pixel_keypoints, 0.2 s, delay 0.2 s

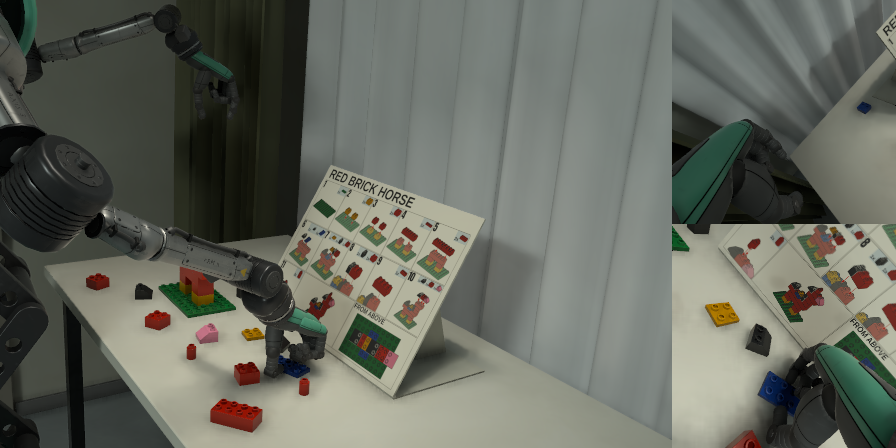R -75 235 1149, -6 96 28, 60 -19 78, 17, tips 17 25 106, 17 68 107, 6 44 74, -10 40 66, -21 39 59. L -264 -244 1589, -7 96 27, -95 2 -32, 29, tips 15 -17 124, 15 -77 125, 6 -44 74, -10 -40 66, -21 -39 59. Camera 537, 6 -96 -27

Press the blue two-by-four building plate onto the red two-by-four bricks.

R456615500448723505456716495t501507498i501493498m500500495r500500495l501501497 L382251500371334501390334499t500500500i500500500m500500500r500500500l500500500
